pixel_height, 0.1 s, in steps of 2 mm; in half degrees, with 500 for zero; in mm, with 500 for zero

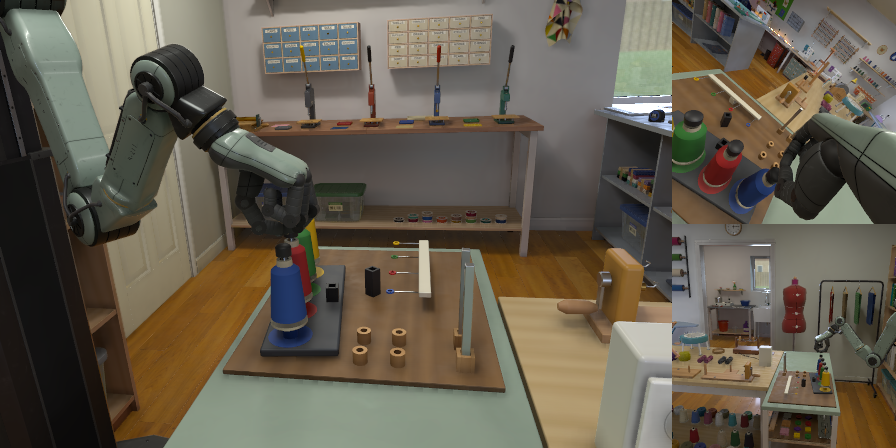R -86 234 655, 2 100 0, 100 -2 -5, 0, tips 21 49 128, 26 61 129, 8 54 76, -14 52 67. Camera 1282, -1 31 95, 100 4 0

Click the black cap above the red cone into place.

R284234524t501503498i500498499m500501497r500501497
